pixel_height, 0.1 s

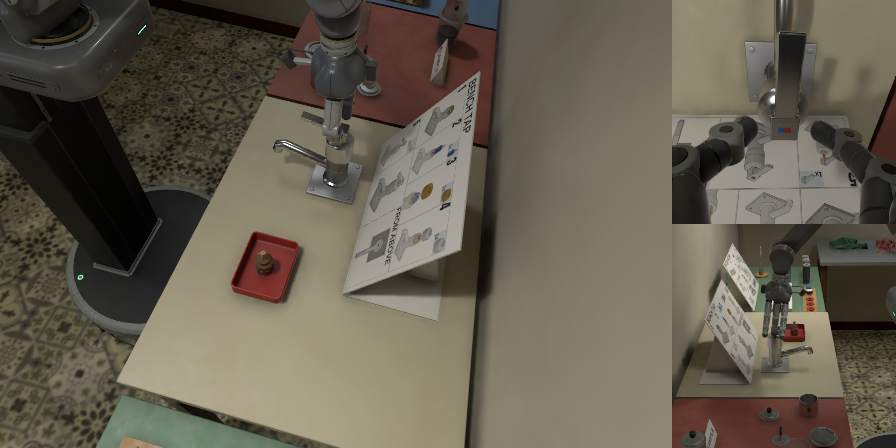R 60 605 627, 12 99 1, 27 -4 96, 49, tips 0 -37 176, 30 118 163, 0 36 178, -30 119 162. Camera 786, 7 84 54, 100 -8 0

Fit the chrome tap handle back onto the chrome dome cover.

R339107218497500494510t500495500i500506495m500505500r500504496
